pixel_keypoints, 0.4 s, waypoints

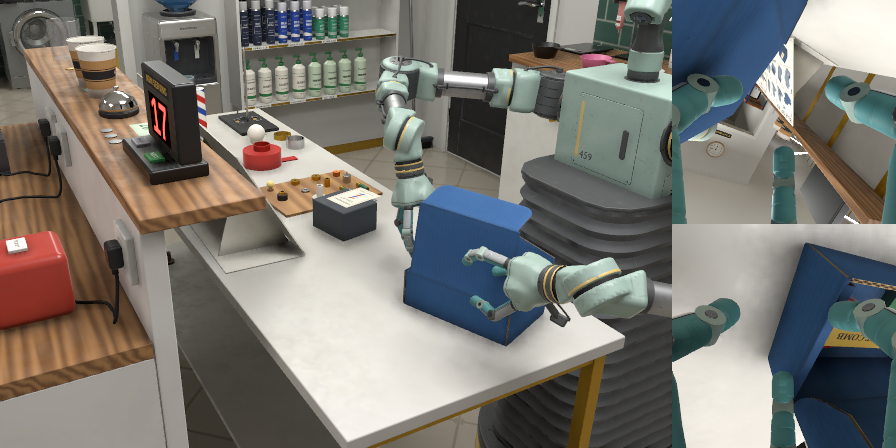R 180 45 1487, 18 96 19, 54 7 -84, 67, tips 0 -42 147, 35 22 146, -37 20 147. L 254 93 1226, -53 0 85, -23 96 -15, 64, tips 0 40 147, 35 -20 147, -35 -20 147. Base. Camera 1531, 0 -91 -42

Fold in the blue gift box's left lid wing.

R576451501570530503599538500t500500500i503500503m501501499 L677568528625576528629549522t500478494i475515491m524514492 B500500500
